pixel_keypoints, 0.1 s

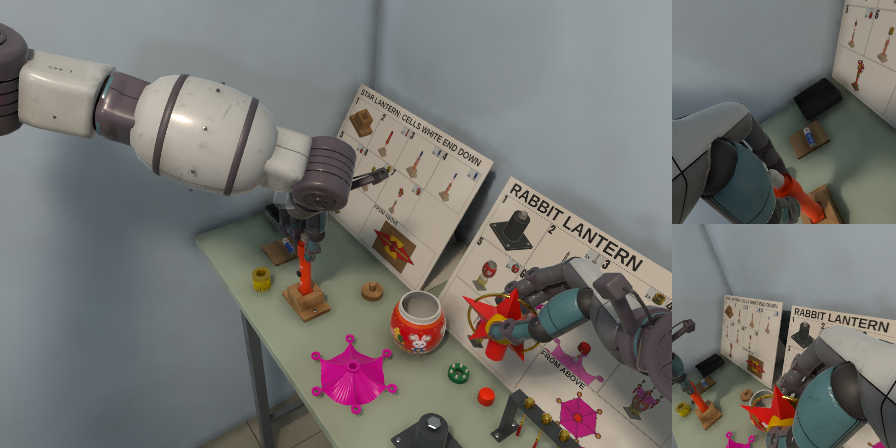R 216 114 667, -63 36 69, 46 -54 70, 28, tips 22 32 153, 30 80 154, 6 80 154. L -59 41 968, 1 79 61, 54 51 -67, 9, tips 22 -38 153, 23 -78 154, 9 -56 78. Base. Camera 770, 0 -79 -61

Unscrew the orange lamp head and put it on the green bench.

R763595500668646508674620492t503523494i500484495m501491496 L465451499471535504463529494t503479494i503521493m500500500 B500500500
